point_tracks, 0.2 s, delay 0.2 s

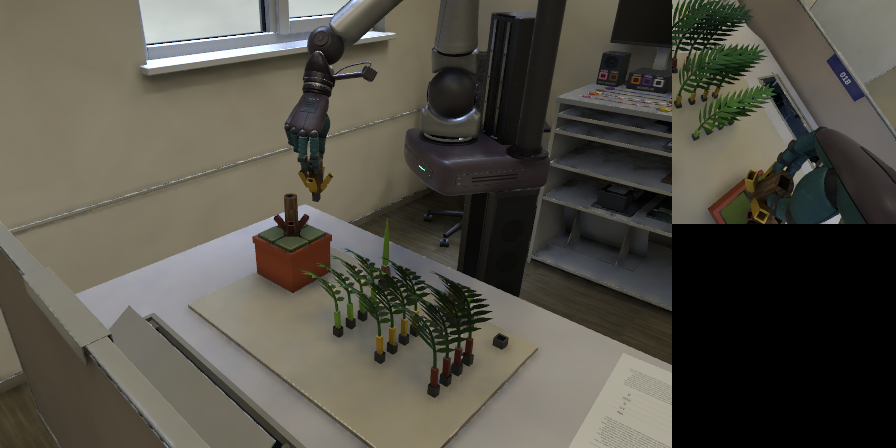R -43 -127 1078, 1 83 56, -34 53 -78, 22, tips 15 27 124, 24 63 126, 6 64 125, -10 43 56, -22 42 51. Base. Camera 673, -1 -89 -45
0: (312.5, 106.4, 1.011)
1: (318.1, 157.2, 1.095)
2: (310.7, 166.1, 1.062)
3: (0.015, 0.027, 0.124)
4: (0.024, 0.063, 0.126)
5: (0.006, 0.064, 0.125)
6: (-0.010, 0.043, 0.056)
7: (-0.022, 0.042, 0.051)
base: (0.000, 0.000, 0.000)

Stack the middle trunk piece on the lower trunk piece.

0: (285.7, 92.1, 1.046)
1: (293.2, 146.7, 1.113)
2: (284.0, 150.1, 1.096)
3: (0.017, 0.043, 0.120)
4: (0.023, 0.053, 0.123)
5: (0.006, 0.057, 0.122)
7: (-0.021, 0.041, 0.052)
